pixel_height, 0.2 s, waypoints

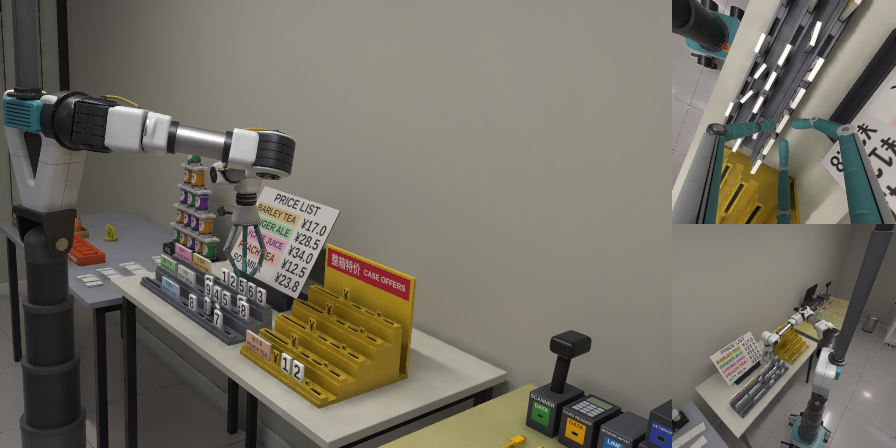R -230 622 1889, 0 100 0, 78 0 63, 28, tips 0 -21 199, 18 10 199, -18 10 199. Base. Camera 774, 1 24 97, 100 -6 0

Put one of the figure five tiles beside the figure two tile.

R244273146500500500501t500499501i500500500m499500501 B500500500
